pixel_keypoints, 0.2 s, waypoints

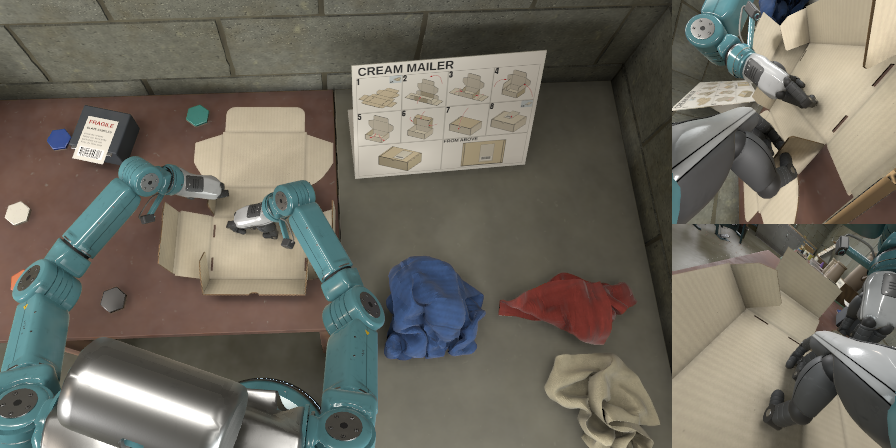R -192 26 1449, 0 43 90, -99 -15 7, 24, tips 16 19 106, 16 74 108, 6 44 73. L -291 -72 1432, 0 5 100, -100 0 0, 0, tips 18 -38 106, 19 -52 108, 6 -43 67. Base. Camera 1384, 0 -32 -95

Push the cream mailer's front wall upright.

R412482466428513472407507471t500499500i500502500m500500500 L364445501370453501381453501t502484490i504516488m500500497 B500500500
